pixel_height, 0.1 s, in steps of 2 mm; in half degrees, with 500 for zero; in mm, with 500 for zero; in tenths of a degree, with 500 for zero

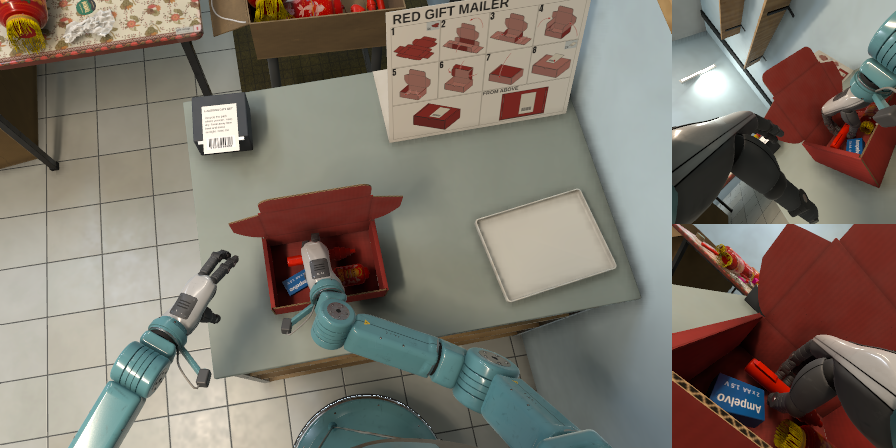R -48 1125 286, -6 94 33, -16 -34 93, 18, tips 14 28 124, 21 61 126, 4 62 126. L -209 1015 196, 26 91 33, -26 40 -88, 96, tips 15 12 123, 22 -106 124, 4 -106 125. Base. Camera 1952, 0 95 30, 100 0 0

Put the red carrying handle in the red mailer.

R312256413501500500487t500501500i500500500m500500500 Lt500500500i500499500m501501500 B500500500
